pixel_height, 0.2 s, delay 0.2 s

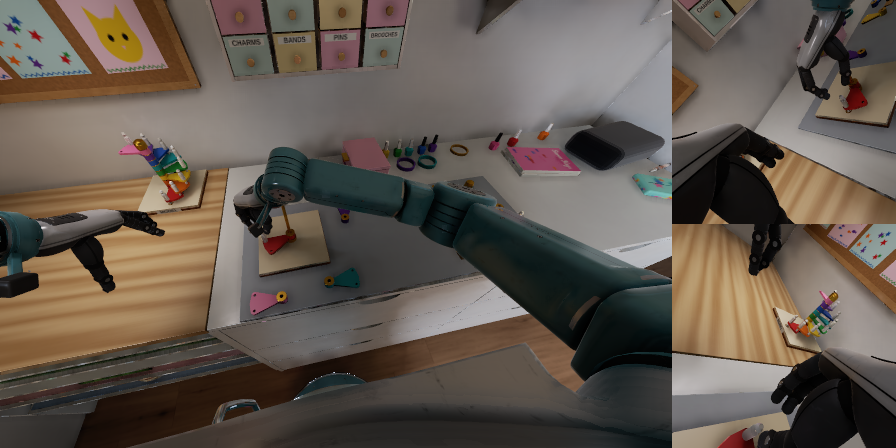R -183 429 332, -4 100 2, -84 -4 55, 29, tips 15 24 124, 24 69 125, 6 69 125. L -371 366 212, 0 100 0, -22 0 -98, 96, tips 15 12 123, 21 -106 124, 4 -106 125. Base. Head -12 52. Camera 538, 0 79 62, 100 0 0

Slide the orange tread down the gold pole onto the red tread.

R258197198500505500501t500499500i499500500m500501500 L133255171 B500500500 E500500
